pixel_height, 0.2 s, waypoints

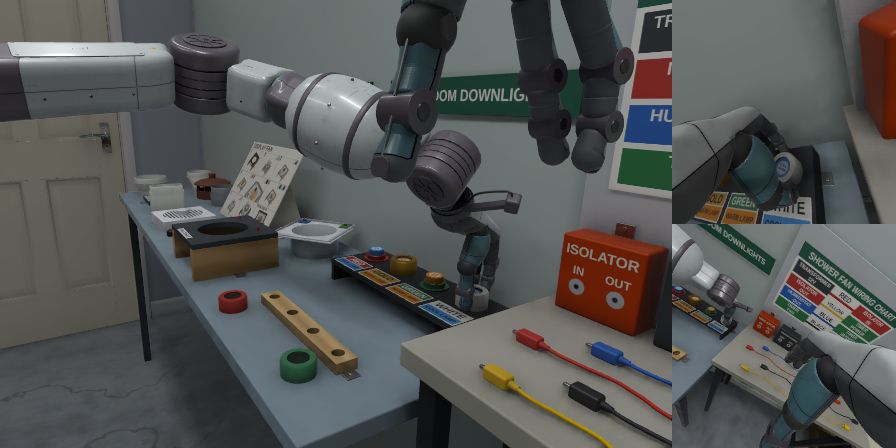R 93 23 276, 0 100 0, 86 0 50, 119, tips 21 -14 152, 30 130 154, 6 130 155. L 237 307 727, 2 100 1, -57 2 -82, 50, tips 22 -19 152, 30 -90 154, 5 -89 154. Base. Camera 379, 0 25 97, 100 -1 0

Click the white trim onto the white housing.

R491144356t500500500 L474284082500500500517t500507500i500489500m501487500 B500500500
